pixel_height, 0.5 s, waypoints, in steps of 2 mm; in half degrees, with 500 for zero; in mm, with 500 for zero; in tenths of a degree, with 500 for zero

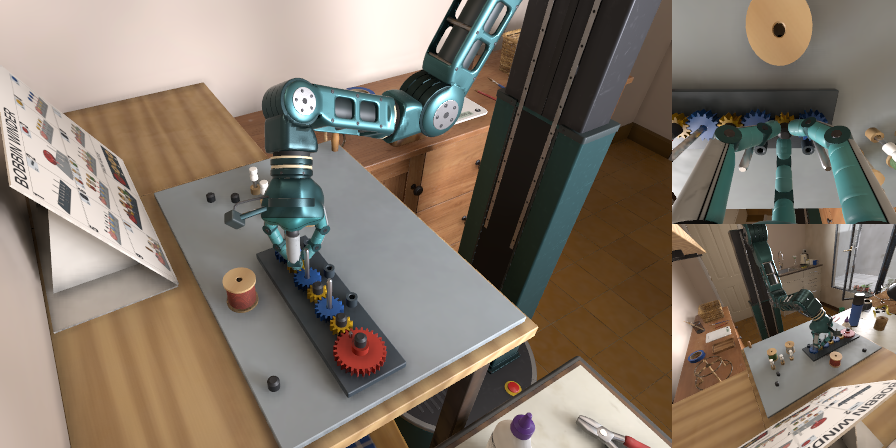R -55 559 556, 1 100 2, -1 -2 100, 12, tips 0 -13 150, 13 7 151, -12 7 151. Base. Camera 1537, 1 66 75, 100 -1 0

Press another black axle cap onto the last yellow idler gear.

R296254491500500500517t500489501i509505501m490505500 B500500500
